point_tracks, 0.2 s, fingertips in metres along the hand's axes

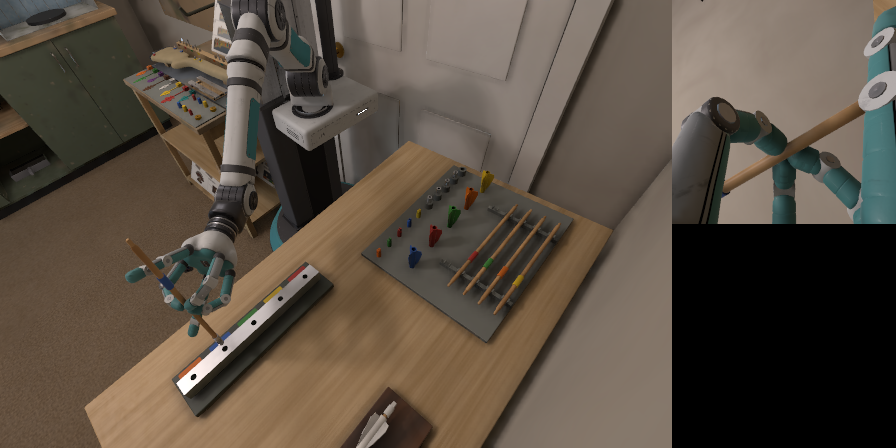R -248 142 558, -16 77 -62, 98 5 -19, 4, tips 0 -10 131, 96 -31 143, 6 8 132, -6 8 131, -99 -33 140. Base. Camera 718, -11 -64 -76
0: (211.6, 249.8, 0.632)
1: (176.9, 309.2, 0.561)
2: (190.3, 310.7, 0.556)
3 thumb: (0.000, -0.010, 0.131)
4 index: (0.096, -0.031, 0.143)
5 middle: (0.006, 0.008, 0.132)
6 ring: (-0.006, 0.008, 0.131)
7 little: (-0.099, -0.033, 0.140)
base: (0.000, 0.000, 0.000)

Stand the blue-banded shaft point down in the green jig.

0: (211.6, 253.8, 0.634)
1: (178.2, 313.7, 0.561)
2: (189.1, 315.0, 0.558)
3 thumb: (0.000, 0.005, 0.117)
4 index: (0.100, -0.033, 0.140)
5 middle: (-0.001, -0.005, 0.121)
6 ring: (0.001, -0.003, 0.122)
7 little: (-0.100, -0.033, 0.141)
